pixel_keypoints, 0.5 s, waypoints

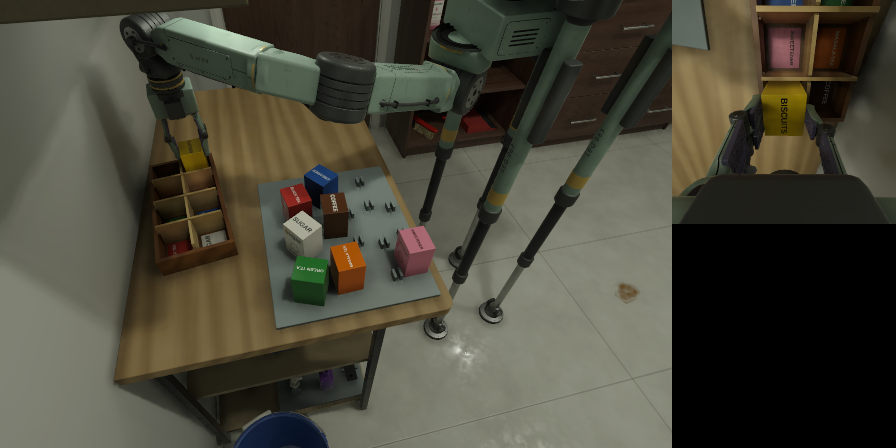R -328 -173 829, -1 66 75, -93 27 -24, 49. Base. Camera 1410, 1 -66 -75

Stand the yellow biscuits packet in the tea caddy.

R339321514370387512343396514 B500500500
